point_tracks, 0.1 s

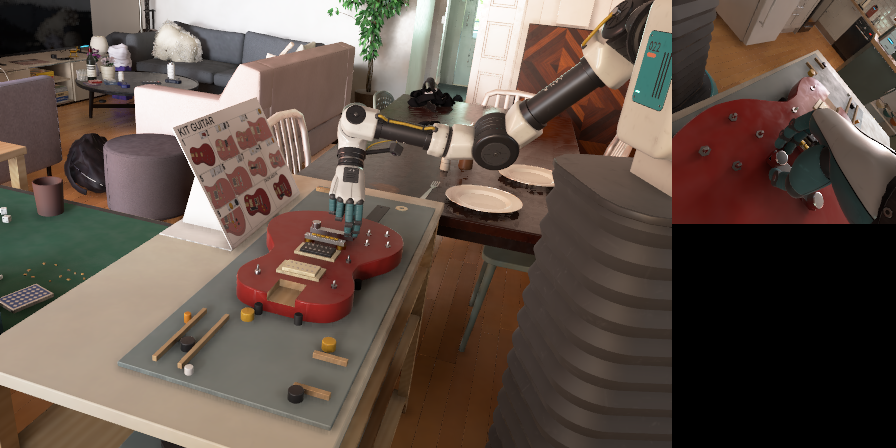R 34 9 1311, -10 91 41, -2 41 -91, 26, tips 15 26 124, 24 67 125, 6 67 125, -10 40 66, -21 39 59. Base. Camera 604, 9 -91 -40
0: (356.0, 177.1, 1.262)
1: (350.0, 222.8, 1.332)
2: (350.1, 231.2, 1.289)
3: (0.015, 0.026, 0.124)
4: (0.024, 0.067, 0.125)
5: (0.006, 0.067, 0.125)
6: (-0.010, 0.040, 0.066)
7: (-0.021, 0.039, 0.059)
base: (0.000, 0.000, 0.000)

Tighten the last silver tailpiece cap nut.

0: (355.3, 176.2, 1.261)
1: (347.9, 222.3, 1.329)
2: (351.9, 230.7, 1.288)
6: (-0.010, 0.040, 0.065)
7: (-0.022, 0.039, 0.059)
